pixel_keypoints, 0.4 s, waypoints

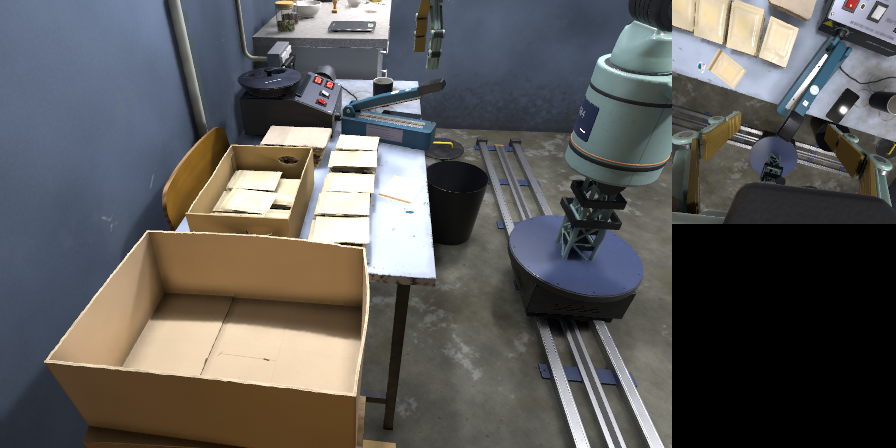R 261 -484 1247, 2 79 61, -5 -61 79, 159. Base. Camera 1409, -2 -80 -61

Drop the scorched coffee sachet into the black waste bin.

R588197433601281442566255432 B500500500
